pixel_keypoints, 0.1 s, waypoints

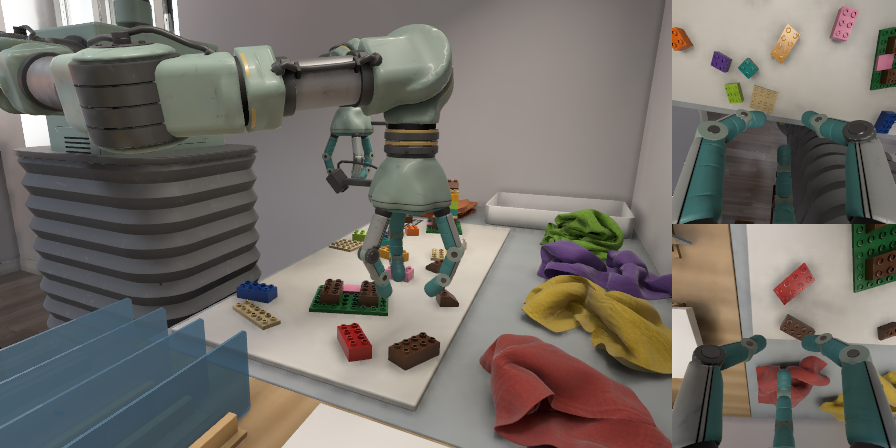R 83 67 519, 0 97 25, 81 -14 57, 47, tips 0 -31 146, 27 16 147, -27 16 147. L 33 -105 951, 0 97 25, 21 24 -95, 47, tips 0 32 146, 27 -16 146, -27 -16 147. Base. Camera 317, 0 -97 -24

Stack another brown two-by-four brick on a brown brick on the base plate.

R571430514548583514585567509t500500501i500500500m500500500 L515345510518430508510425507t500500500i500500500m501501500 B499503500
